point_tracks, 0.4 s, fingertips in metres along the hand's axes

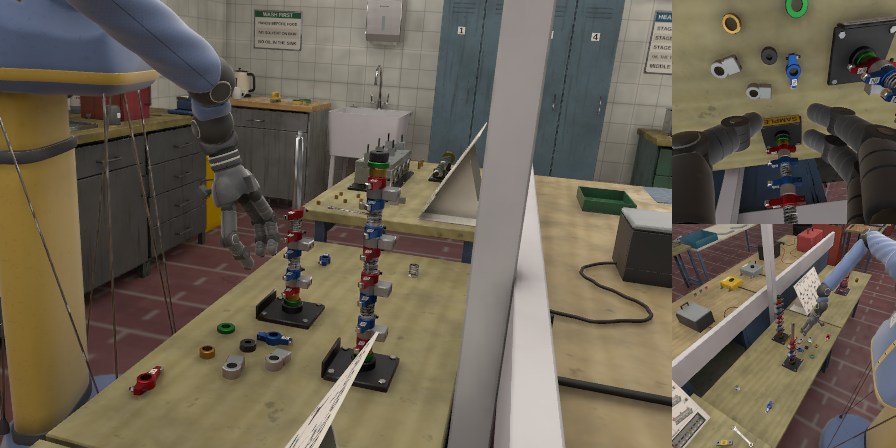R -160 56 1198, 28 93 22, 42 -33 84, 44, tips 0 -34 177, 15 33 178, -15 32 178. Base. Camera 602, 6 -96 -28
0: (235.7, 194.4, 1.171)
1: (246.1, 257.3, 1.171)
2: (263.2, 245.5, 1.225)
3 thumb: (0.000, -0.034, 0.177)
4 index: (0.015, 0.033, 0.178)
5 middle: (-0.015, 0.032, 0.178)
base: (0.000, 0.000, 0.000)

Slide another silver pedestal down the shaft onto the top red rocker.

0: (237.6, 222.7, 1.161)
1: (231.4, 287.0, 1.156)
2: (262.3, 280.3, 1.184)
4 index: (0.015, 0.034, 0.178)
